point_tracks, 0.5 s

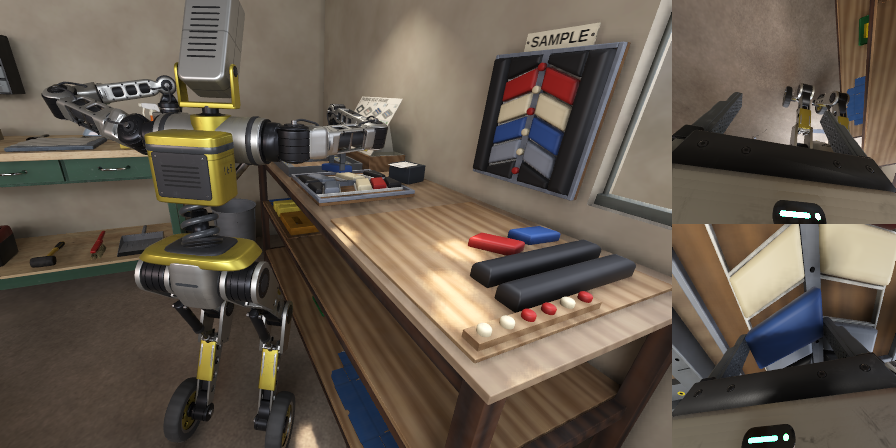R 3 -241 1295, -1 95 32, 41 30 -86, 99. L -590 -284 1154, -3 92 39, 99 9 -12, 110. Base. Camera 364, 3 -92 -39
0: (335.8, 134.6, 1.256)
1: (330.0, 162.8, 1.346)
2: (341.7, 166.8, 1.243)
10: (169.3, 111.6, 1.107)
11: (191.4, 147.1, 1.146)
12: (158.6, 145.1, 1.161)
base: (0.000, 0.000, 0.000)

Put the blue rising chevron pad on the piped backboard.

0: (334.9, 137.1, 1.266)
1: (329.8, 165.1, 1.352)
2: (339.9, 168.8, 1.257)
10: (169.3, 111.4, 1.106)
11: (191.4, 146.9, 1.146)
12: (158.6, 144.9, 1.161)
